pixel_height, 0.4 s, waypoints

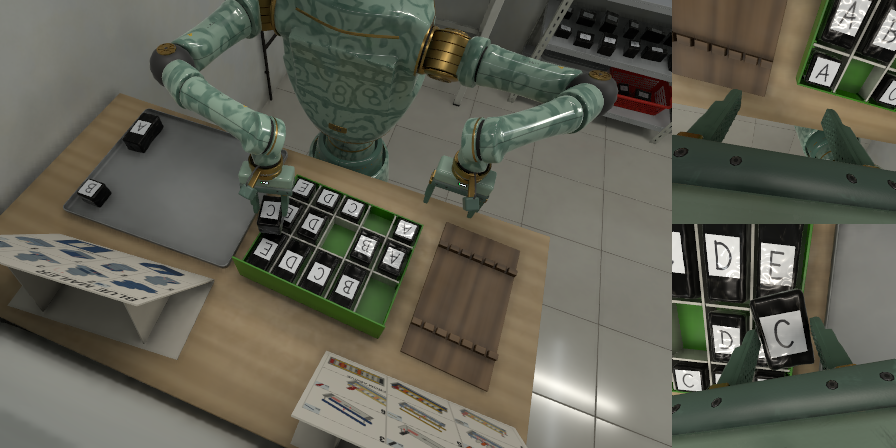R -120 760 465, -2 98 -19, -99 0 10, 56. L 281 700 450, 1 100 0, -93 1 37, 89. Base. Camera 880, 4 87 49, 100 -4 0

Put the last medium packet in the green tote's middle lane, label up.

R340219117499537500497 L448203180500500500500 B500500500
